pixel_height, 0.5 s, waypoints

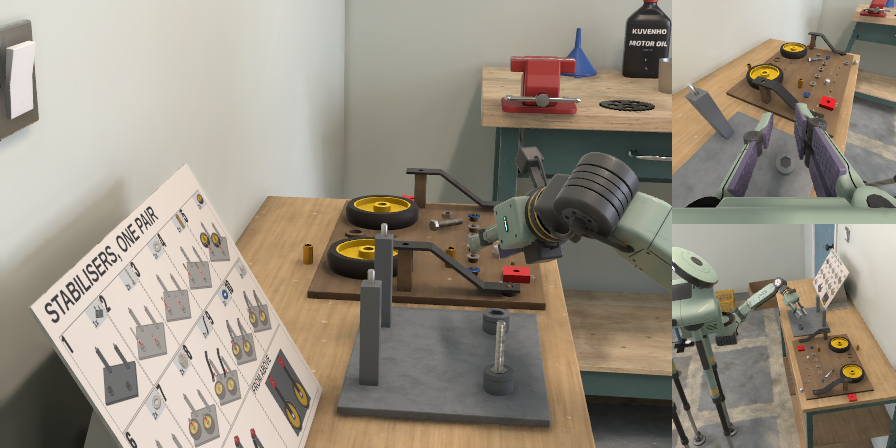R 199 421 1270, -30 47 83, 94 0 34, 28. Base. Camera 551, 0 30 95, 100 0 0

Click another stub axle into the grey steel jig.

R480216116457552496500 B500500500
